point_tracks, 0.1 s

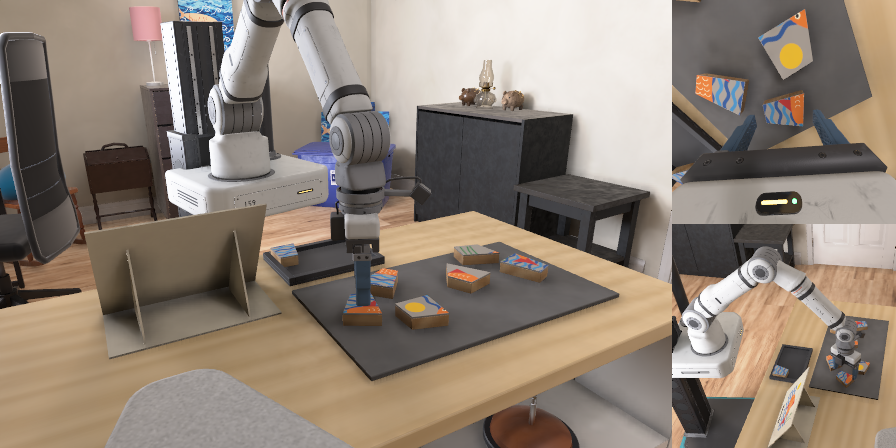R 40 92 761, 3 95 32, -1 32 -95, 82. Base. Camera 1179, -3 -95 -33
0: (359.8, 208.1, 0.723)
1: (359.7, 269.2, 0.810)
2: (362.4, 297.9, 0.713)
base: (0.000, 0.000, 0.000)

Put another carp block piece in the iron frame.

0: (360.1, 220.7, 0.729)
1: (359.9, 279.9, 0.816)
2: (362.6, 309.9, 0.719)
